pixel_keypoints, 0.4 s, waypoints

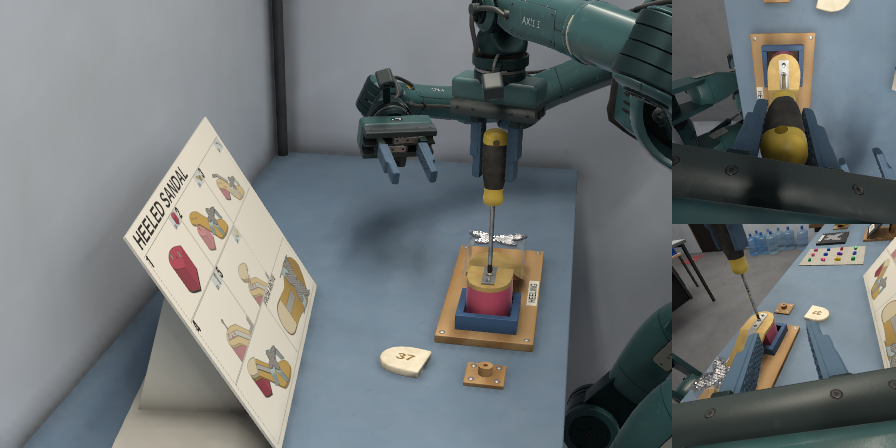R 111 -73 1486, 20 62 -76, -97 5 -22, 46. L 205 -71 1327, 1 92 39, -89 -17 43, 33. Base. Camera 683, -2 -92 -39

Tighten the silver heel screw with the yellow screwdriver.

R555356500 L660284502653415500657423503 B500500500
